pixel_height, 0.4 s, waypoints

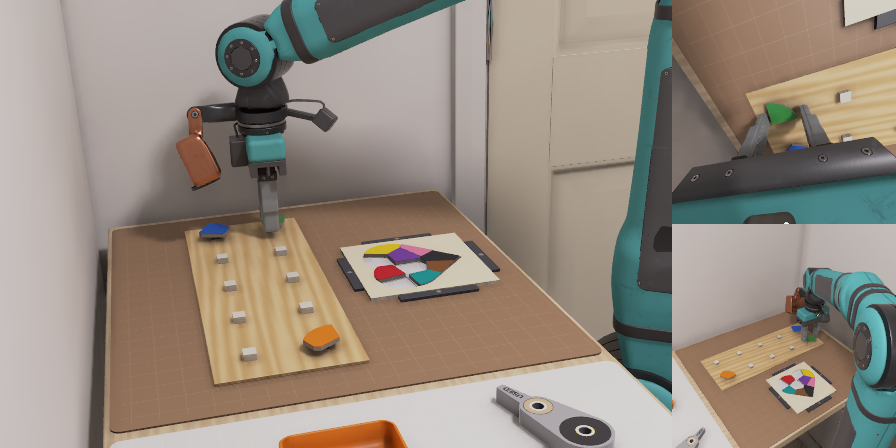R -111 431 1150, 0 100 0, 16 0 -99, 44. Camera 457, -2 36 93, 100 5 0

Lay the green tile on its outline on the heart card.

R268211032501500499489
